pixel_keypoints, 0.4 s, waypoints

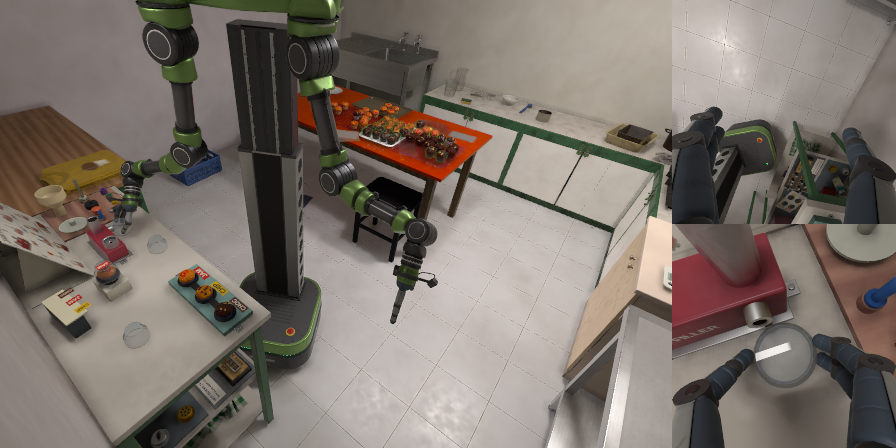R -914 3 1489, -47 83 28, -59 -54 60, 65, tips 0 -42 146, 12 39 147, -12 41 147. L 202 239 1078, -4 79 61, -45 53 -72, 126, tips 0 75 145, 12 -74 147, -12 -74 147. Base. Camera 1022, 5 -77 -63

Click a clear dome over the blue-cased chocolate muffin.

R295464500289506504284494497t500508499i500494500m500490499 L570573500 B500500500
